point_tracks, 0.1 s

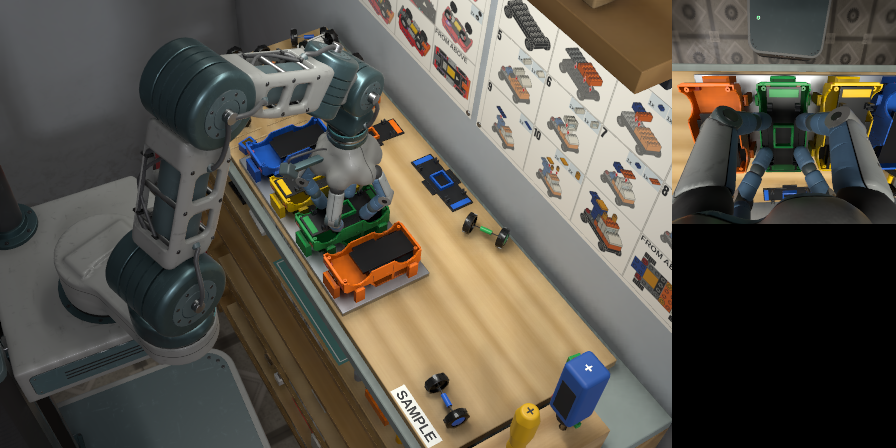R 12 -30 1364, -3 61 79, 27 -76 59, 50, tips 0 -35 157, 34 0 157, 0 33 157, -36 0 157. Base. Camera 1135, 0 -63 -78
0: (345.1, 153.1, 1.269)
1: (336.4, 220.7, 1.344)
2: (347.9, 188.0, 1.385)
3: (0.000, -0.035, 0.157)
4: (0.034, 0.000, 0.157)
5: (0.000, 0.033, 0.157)
6: (-0.036, 0.000, 0.157)
base: (0.000, 0.000, 0.000)

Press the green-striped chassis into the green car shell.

0: (345.2, 151.3, 1.266)
1: (335.9, 220.8, 1.339)
2: (348.5, 184.8, 1.384)
3: (0.000, -0.037, 0.158)
4: (0.038, 0.000, 0.157)
5: (0.000, 0.038, 0.157)
6: (-0.038, 0.000, 0.157)
